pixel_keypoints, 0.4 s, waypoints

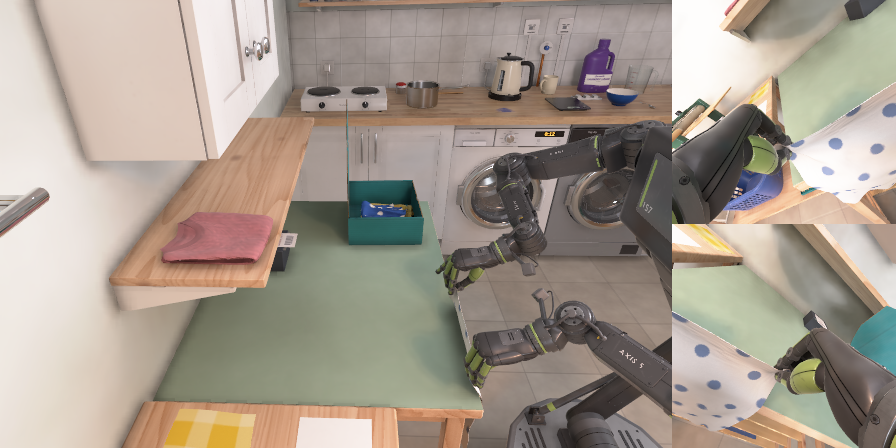R 298 166 1143, -32 80 50, -94 -31 -11, 0, tips 15 43 124, 22 50 126, 5 47 126, -12 47 122, -28 87 110. L 283 302 922, -31 81 49, 95 28 12, 0, tips 14 -42 122, 22 -48 125, 5 -46 125, -13 -47 121, -28 -49 109. Base. Camera 1625, -3 -86 -51

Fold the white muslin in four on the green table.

R624540501607596501599593501t506536478i496477488m500489494r500500500l500501500 L647656501625718501616716501t506470483i496522488m500510494r500500500l500500500 B500500500
